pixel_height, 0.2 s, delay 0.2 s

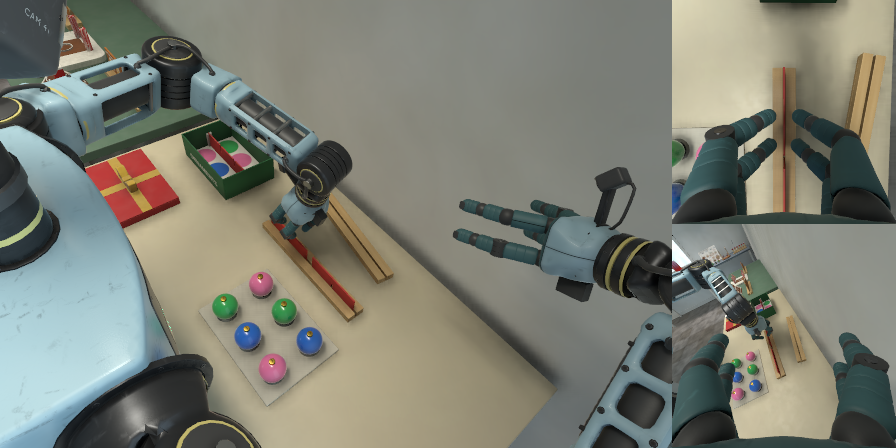R 244 388 360, -45 45 77, 89 30 35, 112, tips 19 -66 131, 19 66 131, -19 66 131, -19 -66 131. L -35 651 568, -23 93 28, 78 0 63, 16, tips 19 16 131, 19 -16 131, -19 -16 131, -19 16 131. Base. Camera 743, 6 75 66, 100 -7 0

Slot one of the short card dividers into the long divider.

R503220355 L292224083500500500501t500501499i500500500m500500500r500499500 B500500500
